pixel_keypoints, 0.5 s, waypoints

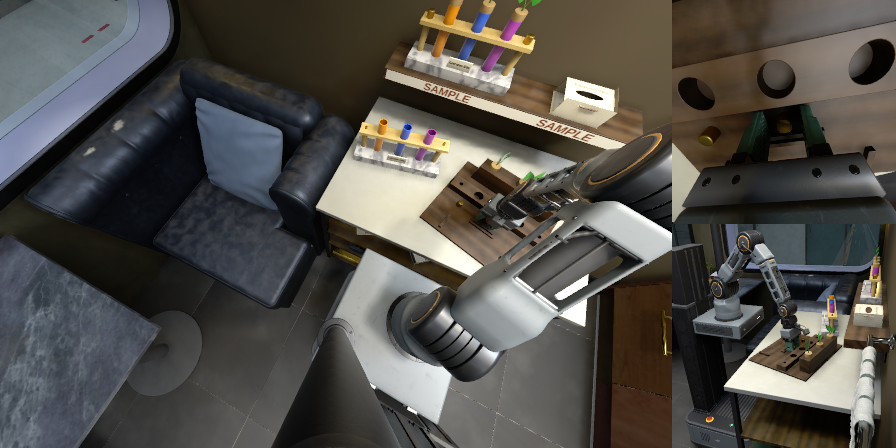R 497 -14 729, 9 27 96, 73 64 -25, 39. Base. Camera 701, 0 -37 -93

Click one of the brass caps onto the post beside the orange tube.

R675473500645487496656497504
